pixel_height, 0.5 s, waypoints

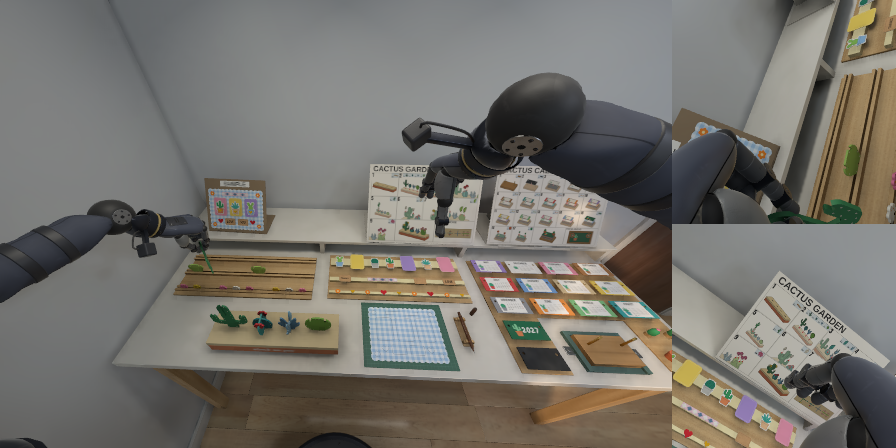R 184 261 339, 0 100 0, 8 0 100, 96, tips 15 -12 123, 21 106 124, 4 106 125, -13 107 122, -28 104 102. L -394 485 448, -9 99 14, -71 4 -70, 0, tips 15 -38 124, 17 -53 125, 7 -45 63, -10 -43 56, -22 -42 51. Base. Head 5 41. Camera 728, 0 66 75, 100 0 0

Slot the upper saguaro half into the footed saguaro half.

R431209467 L197265296501569497500t502491498i501508497m500501501r500500500l500500500 B500500500 E501501
